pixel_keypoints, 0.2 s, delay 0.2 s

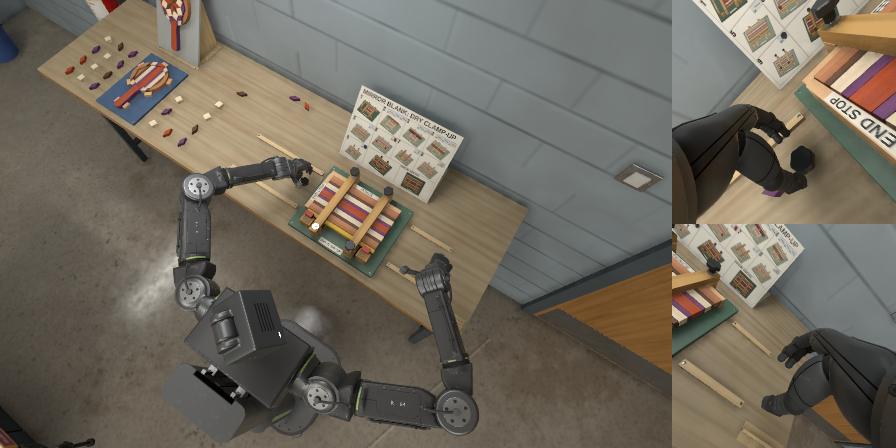R 290 140 1163, 1 40 92, 55 -77 33, 46, tips 13 10 105, 20 69 106, 5 69 105, -8 34 55, -18 33 49. L -127 -185 1493, 0 40 92, -60 74 -32, 50, tips 12 -8 105, 20 -70 105, 5 -70 106, -8 -33 55, -18 -33 50. Base. Camera 1355, 0 -39 -92

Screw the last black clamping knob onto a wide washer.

R602548500587581499599552501t500499500i500500500m500499500r500501500l500500500 L465411522463442522472428519t500496500i500506500m500506500r500500500l500500500 B500500500
